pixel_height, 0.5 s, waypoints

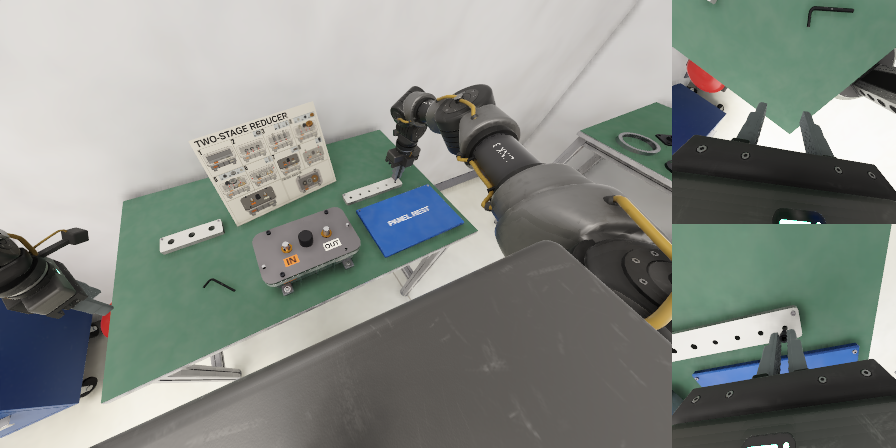R 238 612 655, 0 100 0, 91 0 42, 11. L -496 474 133, 1 100 0, 81 0 -58, 48. Base. Camera 666, 0 82 57, 100 0 0

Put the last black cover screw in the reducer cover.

R392175098499451500489 L096300192500500500500
